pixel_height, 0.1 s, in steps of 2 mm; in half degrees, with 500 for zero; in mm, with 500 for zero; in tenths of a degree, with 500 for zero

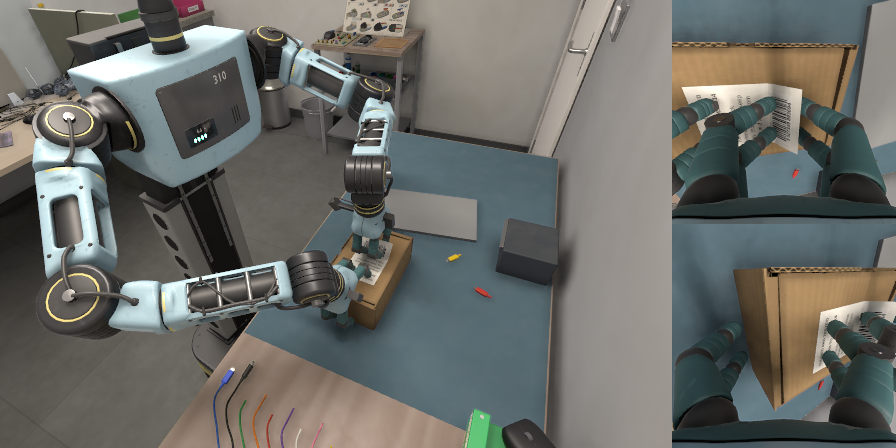R -4 609 452, 27 84 47, 40 -54 74, 85, tips 19 -50 131, 19 51 131, -19 52 131, -19 -50 131. L 53 574 555, 10 98 16, 47 -19 86, 16, tips 19 17 130, 19 -15 131, -19 -15 130, -19 17 130. Base. Camera 1467, -4 67 74, 100 6 0

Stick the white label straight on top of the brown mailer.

R349297425497500503486t500500500i500488501m500481501r500499500 L377240446501500501501t500502500i500501500m500500500r500502500 B500500500
